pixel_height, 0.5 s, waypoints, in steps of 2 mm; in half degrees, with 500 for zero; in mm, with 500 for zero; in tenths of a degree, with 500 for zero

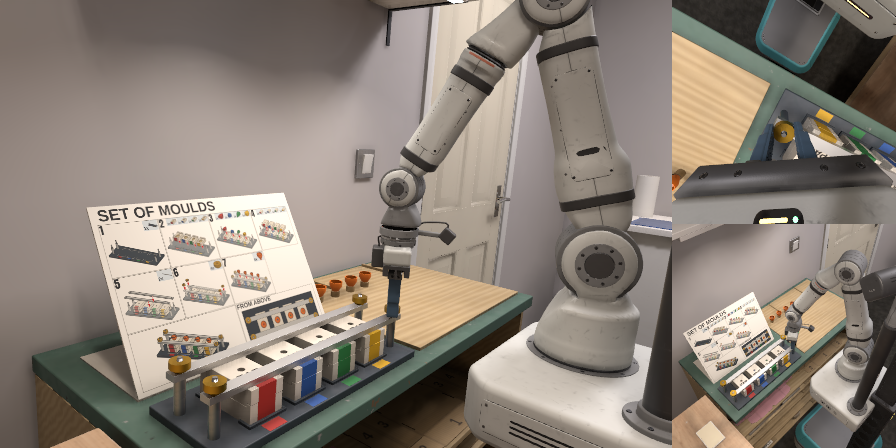R 125 315 881, 0 100 0, -12 0 -99, 27. Base. Camera 1286, 1 18 98, 100 -6 0

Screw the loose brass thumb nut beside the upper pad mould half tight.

R392306485500500500510 B500500500
